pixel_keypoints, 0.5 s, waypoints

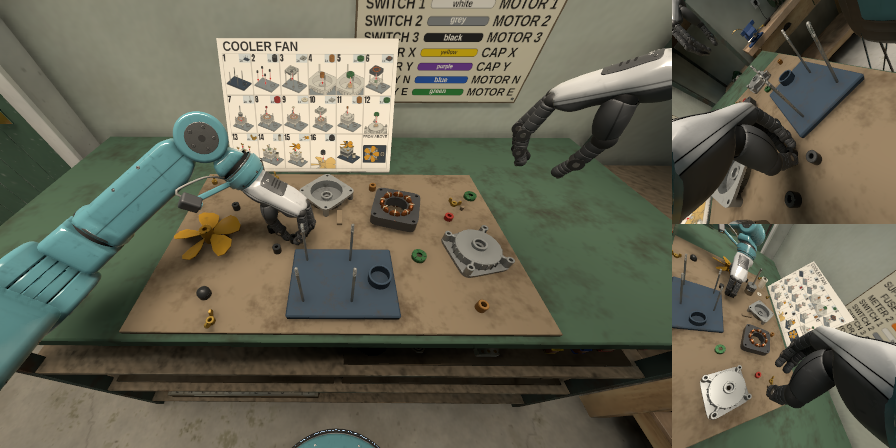R 288 -88 343, 0 67 74, -70 -53 48, 30, tips 15 24 124, 23 69 125, 6 69 125. L -85 23 478, 2 67 74, -100 -5 8, 6, tips 16 -36 124, 24 -57 125, 6 -56 125. Base. Head 0 48. Camera 399, 0 -67 -74

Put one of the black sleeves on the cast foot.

R776257500726418497683394503t500500500i500500500m500500500 L437367269448471315459471315t500487496i498506498m500507497 B500500500
